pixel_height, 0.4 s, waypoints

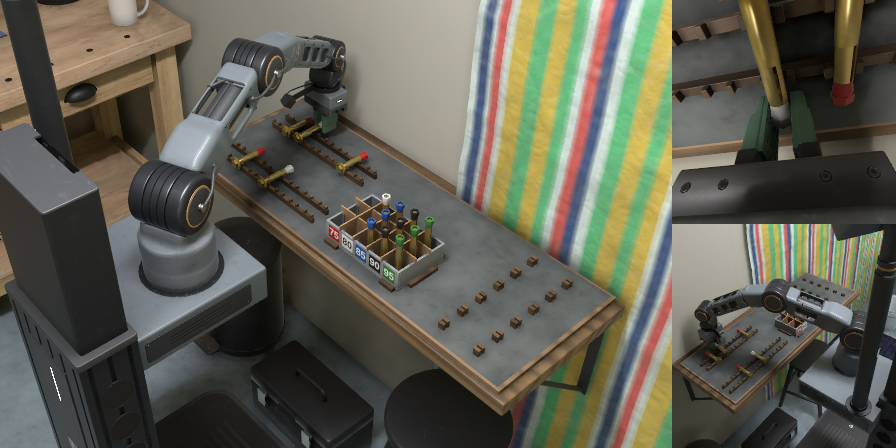R -14 1172 1747, 0 100 -1, -66 0 75, 15. Base. Camera 1216, 1 65 76, 100 -1 0

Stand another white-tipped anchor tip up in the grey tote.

R306114092500500500499 B500500500
